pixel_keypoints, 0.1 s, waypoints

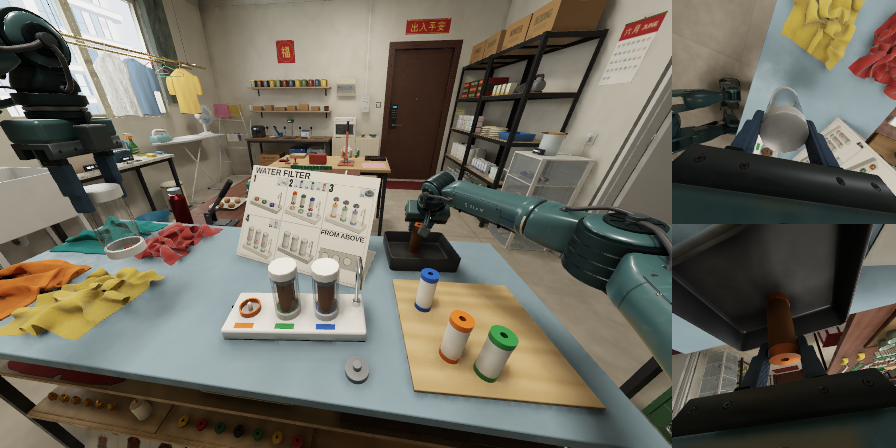R 264 12 716, 9 48 88, -99 -8 15, 37. L -395 -44 377, -1 89 46, -4 -46 89, 55. Base. Head -5 28. Camera 433, 0 -89 -46

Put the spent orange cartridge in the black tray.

R591476503594507500568504505 L229342501283450490249469513 B500500501 E502500
